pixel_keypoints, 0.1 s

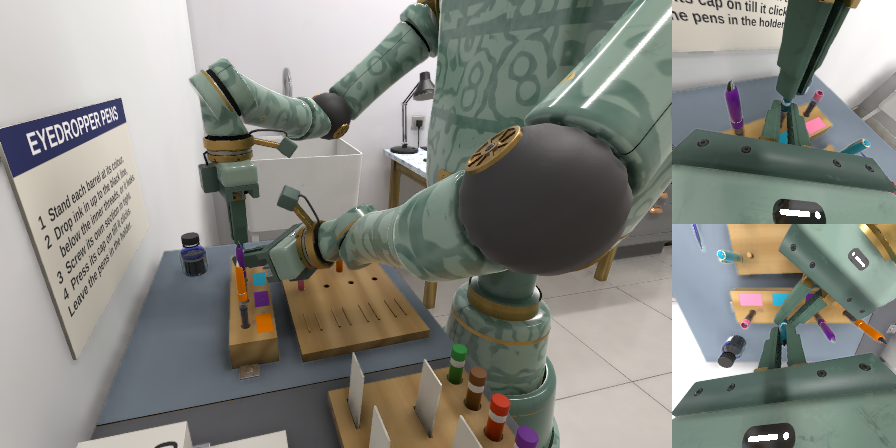R -153 15 583, 0 92 39, 46 35 -82, 9. L -147 56 596, -87 18 45, 37 -37 86, 11. Base. Camera 367, 0 -92 -39

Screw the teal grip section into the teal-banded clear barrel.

R395403500405510497401518506 L471533499412546492405554507
